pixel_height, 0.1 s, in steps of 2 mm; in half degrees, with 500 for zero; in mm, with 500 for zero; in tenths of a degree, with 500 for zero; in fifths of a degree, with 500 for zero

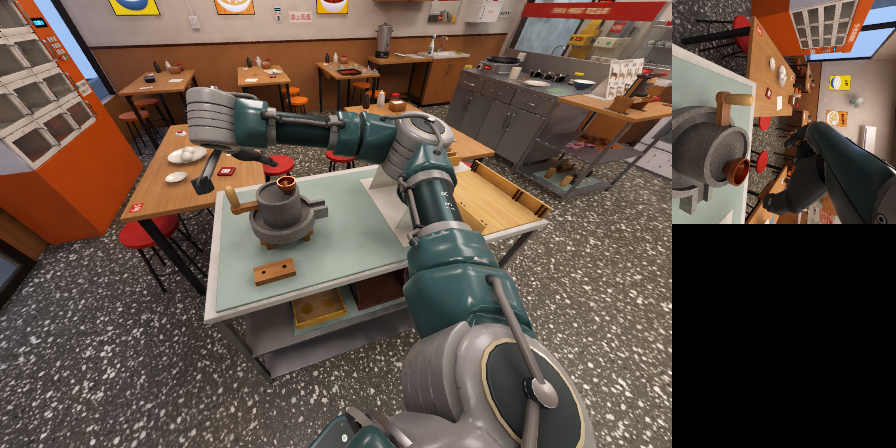R -189 267 509, 41 69 60, -83 1 56, 51, tips 15 2 124, 15 91 126, 6 44 74, -10 40 65, -22 39 59. Base. Head -42 44. Camera 1388, 0 70 72, 100 0 0

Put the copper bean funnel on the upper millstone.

R257156563500500500501t500500500i500500500m500500500r500500501l500500500 B500500500
